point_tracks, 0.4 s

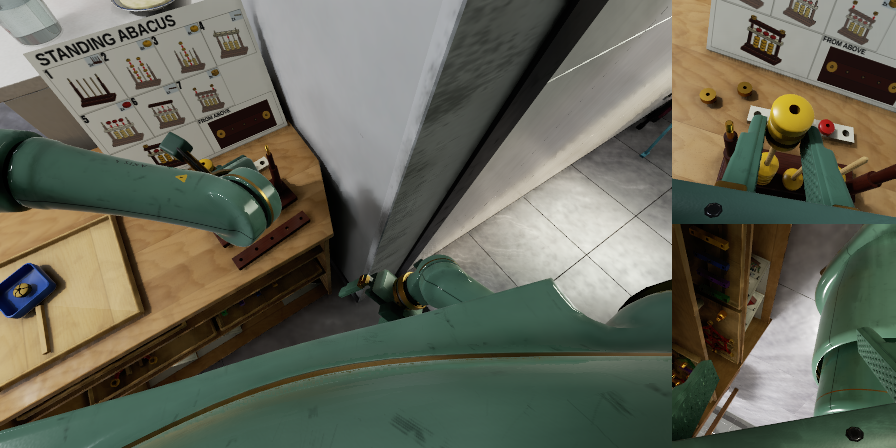R 63 186 631, -57 42 71, 75 63 22, 110. L -219 -83 498, -52 -30 80, 77 -57 29, 28. Camera 1323, 0 -45 -89
0: (402.8, 292.9, 0.546)
1: (341.8, 289.5, 0.616)
2: (383.9, 322.0, 0.645)
10: (225.0, 190.6, 0.402)
11: (223.1, 169.3, 0.505)
12: (198.7, 183.4, 0.491)

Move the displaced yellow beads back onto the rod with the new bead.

0: (402.9, 292.9, 0.546)
1: (341.9, 289.5, 0.616)
2: (384.0, 322.0, 0.645)
10: (241.6, 181.4, 0.411)
11: (235.1, 163.1, 0.513)
12: (214.4, 175.1, 0.501)
